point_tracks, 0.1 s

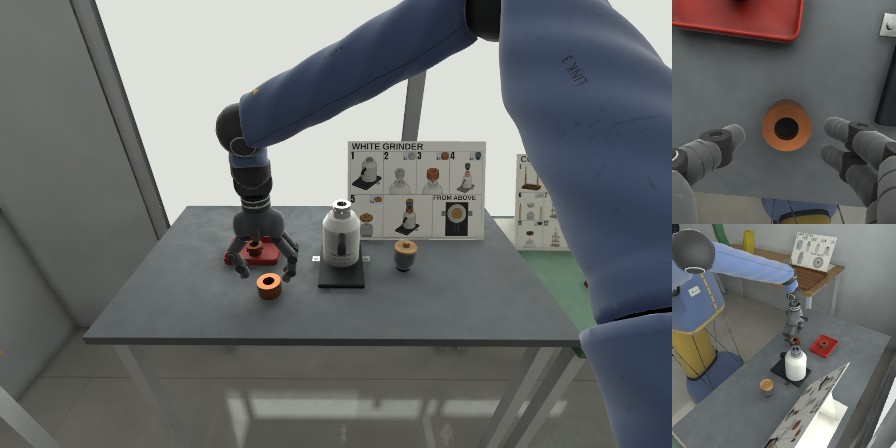R -169 113 776, -1 84 54, 100 -1 3, 77, tips 0 -51 176, 15 49 178, -15 49 178. Base. Camera 584, 0 -84 -54
0: (259.0, 228.4, 0.711)
1: (244.6, 270.2, 0.774)
2: (285.3, 269.4, 0.778)
3: (0.000, -0.051, 0.176)
4: (0.015, 0.049, 0.178)
5: (-0.015, 0.049, 0.178)
base: (0.000, 0.000, 0.000)

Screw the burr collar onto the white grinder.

0: (259.9, 232.2, 0.717)
1: (245.5, 273.4, 0.780)
2: (286.0, 272.7, 0.783)
